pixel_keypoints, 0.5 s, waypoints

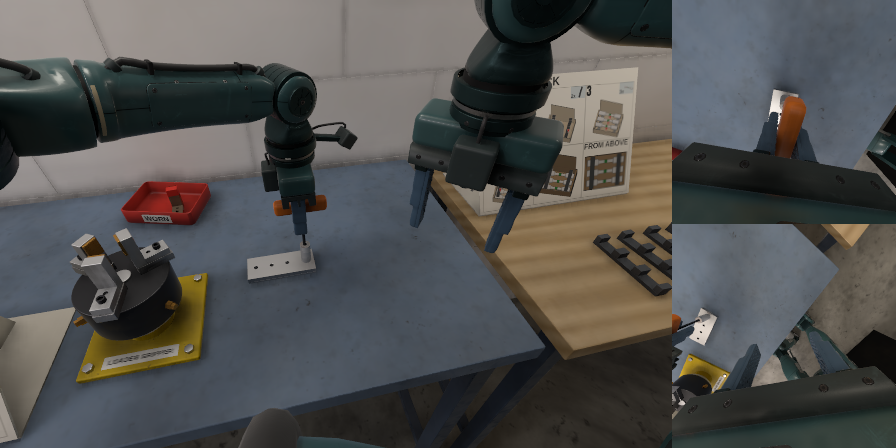R 127 2 348, 1 75 67, 87 32 -37, 70. L -60 -3 538, 1 75 66, 20 65 -74, 18. Base. Head -10 41. Camera 457, 0 -75 -66

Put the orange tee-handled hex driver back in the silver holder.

R651340500577482500660522500 L457407510466520492461483525 B500500500 E501500
